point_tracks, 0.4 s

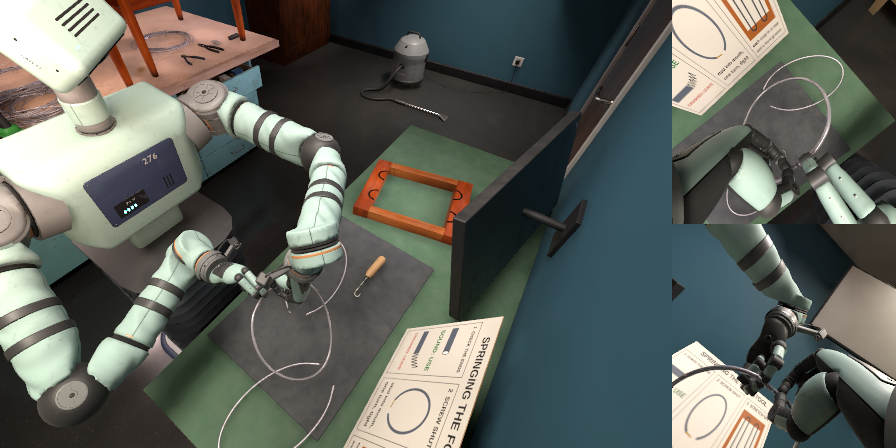R -135 143 609, 72 68 11, 39 -28 -88, 0, tips 16 32 90, 16 43 92, 5 38 53. L -125 124 631, -75 6 66, -47 -76 -46, 0, tips 15 -32 91, 16 -42 92, 6 -38 52. Base. Camera 834, 1 -65 -76
0: (217.0, 255.8, 0.596)
1: (263.8, 298.1, 0.618)
2: (265.8, 297.4, 0.600)
3: (0.016, 0.032, 0.090)
4: (0.016, 0.043, 0.092)
5: (0.005, 0.038, 0.053)
10: (315.2, 289.7, 0.552)
11: (269.4, 281.8, 0.626)
12: (275.0, 288.6, 0.636)
13: (0.015, -0.032, 0.091)
14: (0.016, -0.042, 0.092)
15: (0.006, -0.038, 0.052)
base: (0.000, 0.000, 0.000)

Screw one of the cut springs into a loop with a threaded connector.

0: (216.0, 258.4, 0.607)
1: (264.4, 298.5, 0.617)
2: (265.5, 296.9, 0.600)
3: (0.019, 0.053, 0.073)
4: (0.021, 0.025, 0.077)
10: (315.4, 289.4, 0.553)
11: (269.4, 281.9, 0.627)
12: (275.0, 288.7, 0.636)
13: (0.019, -0.055, 0.070)
14: (0.020, -0.024, 0.078)
